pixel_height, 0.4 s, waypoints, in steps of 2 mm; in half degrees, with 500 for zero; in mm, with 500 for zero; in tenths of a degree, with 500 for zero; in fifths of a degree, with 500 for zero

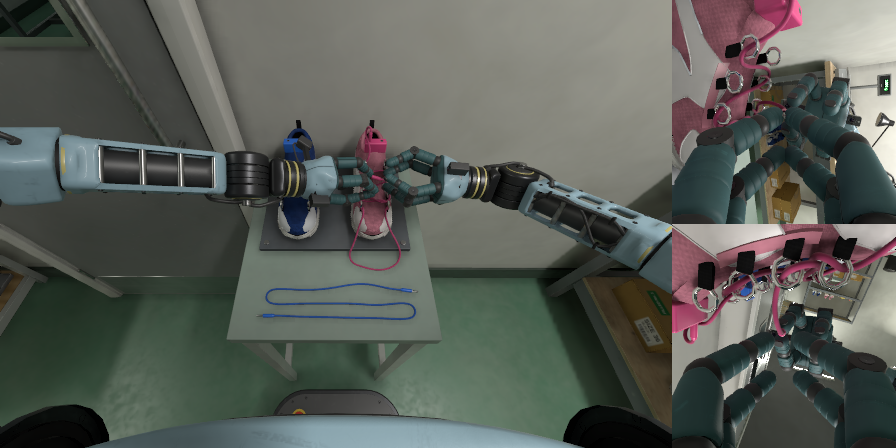R 104 391 376, -99 0 12, -12 25 -96, 14, tips 19 -15 131, 19 15 131, -19 15 131, -19 -15 131. L 58 401 366, 89 37 28, 41 -91 -10, 0, tips 19 8 132, 19 -8 132, -19 -5 132, -19 7 132. Base. Head 0 55. Camera 1372, 0 83 56, 100 0 0

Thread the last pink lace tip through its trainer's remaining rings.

R383175490500500500501t500500500i500500500m500500500r500500500 L366182485500500500500t500495498i500508497m500507497r500493497 B500500500
